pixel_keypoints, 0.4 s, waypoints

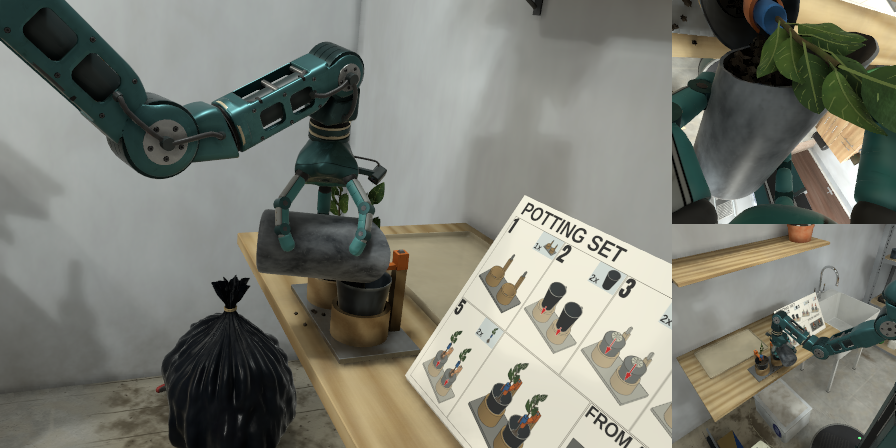R -21 29 896, -7 98 -17, 4 -17 -99, 102, tips 0 -74 150, 47 27 153, -44 25 153. Base. Camera 1367, 7 -94 -32

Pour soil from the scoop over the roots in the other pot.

R494402510486530505474514524t500527502i487492498m510494498 B500500500
